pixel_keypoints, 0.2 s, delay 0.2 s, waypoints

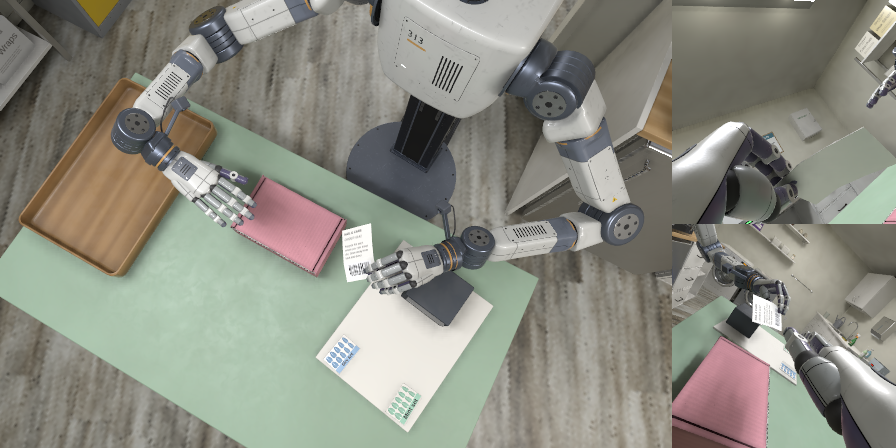R -236 -62 920, 36 43 83, 73 43 -53, 29, tips 55 104 74, 27 143 97, 4 153 102, -17 145 97, -40 123 85. L 74 99 866, -85 36 37, 42 7 90, 0, tips 15 -42 124, 21 -53 125, 4 -53 125, -12 -47 122, -28 -49 110. Base. Camera 1055, -1 -23 -97

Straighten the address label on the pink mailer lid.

R357412500384449502399464498t500500500i500500500m500500500r500500500l501500501 L542477529505534523500538516t500491497i499508497m501504498r500499500l500499500 B499500500
